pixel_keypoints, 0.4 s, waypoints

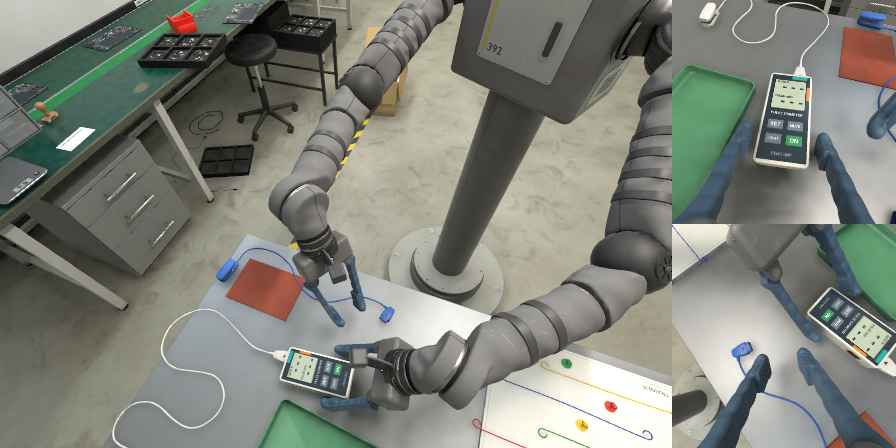R 24 172 651, 34 82 46, -81 50 -31, 36. L 4 289 620, -63 37 69, 25 -74 62, 83. Camera 696, -6 -59 -81

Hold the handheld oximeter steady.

R490558500 L547722499504702480497753520
